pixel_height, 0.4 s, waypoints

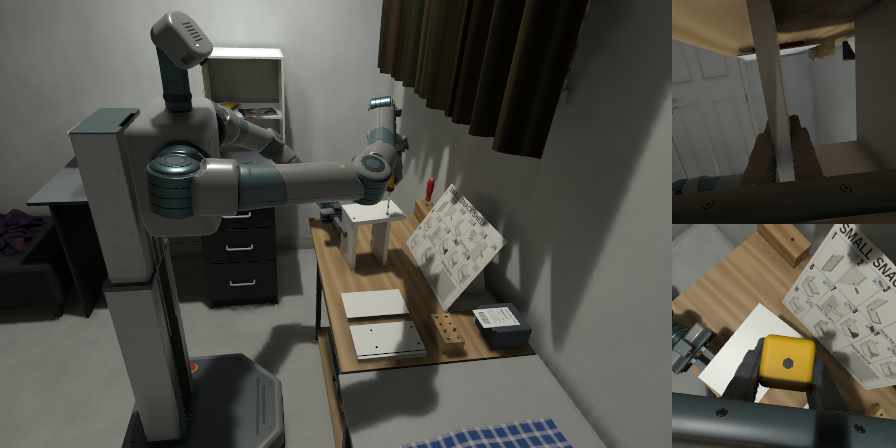R 217 552 1317, 26 93 28, 74 -1 -67, 42. L 78 788 1318, 30 0 -95, 95 0 30, 16. Base. Camera 909, 2 50 87, 100 -4 0

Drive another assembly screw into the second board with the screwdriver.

R392177346500504500490 L348232122500498499485 B500500500
